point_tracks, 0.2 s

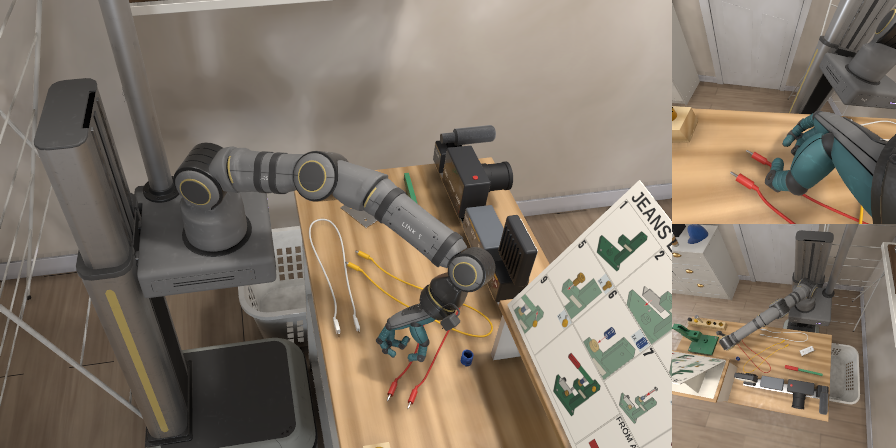R 117 241 1124, -2 95 31, -90 -15 40, 12, tips 14 23 90, 15 57 92, 5 37 63. Base. Camera 1030, 0 -71 -70
0: (404.5, 296.6, 1.087)
1: (409.6, 360.5, 1.118)
2: (392.8, 356.4, 1.130)
3: (0.014, 0.023, 0.090)
4: (0.015, 0.057, 0.092)
5: (0.005, 0.037, 0.063)
base: (0.000, 0.000, 0.000)

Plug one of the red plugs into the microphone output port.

0: (401.8, 304.6, 1.093)
1: (407.0, 367.9, 1.123)
2: (390.2, 363.7, 1.136)
3: (0.014, 0.022, 0.090)
4: (0.014, 0.057, 0.092)
